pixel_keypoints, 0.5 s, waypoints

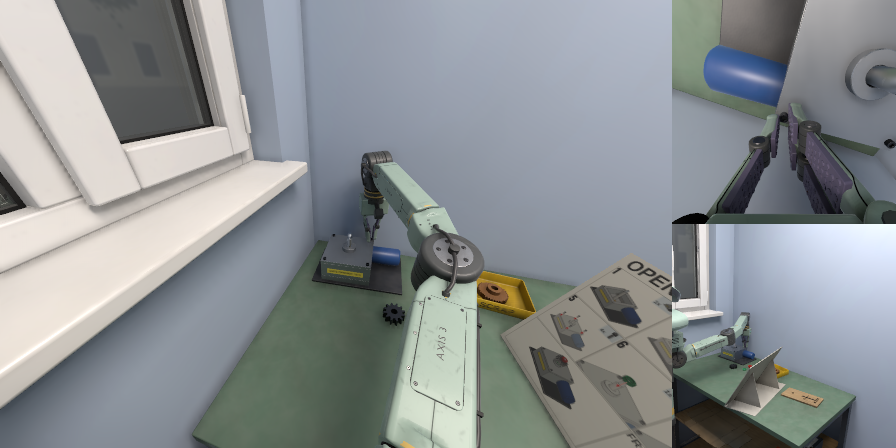R 119 35 785, 2 83 56, -100 5 -4, 9. Base. Camera 536, 0 -86 -51

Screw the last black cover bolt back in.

R537468500537516493533513505 B500500500
